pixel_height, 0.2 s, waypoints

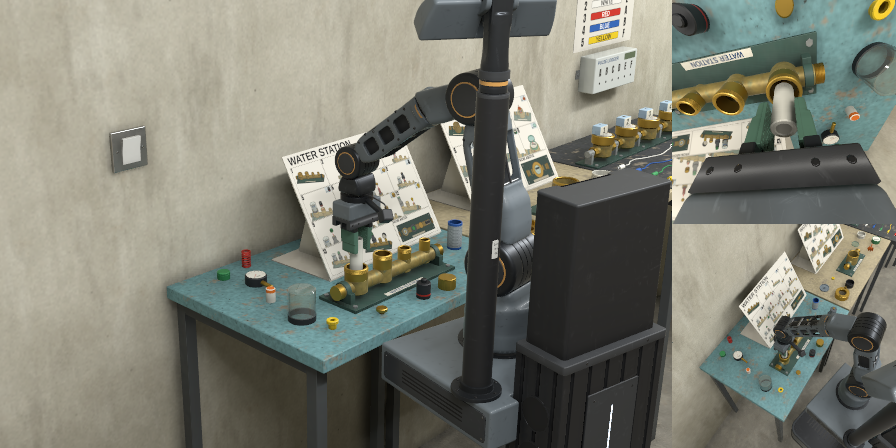R 44 759 1928, 0 100 0, -70 0 -71, 27. Camera 885, 0 35 94, 100 0 0

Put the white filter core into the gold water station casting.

R355249113500500500494
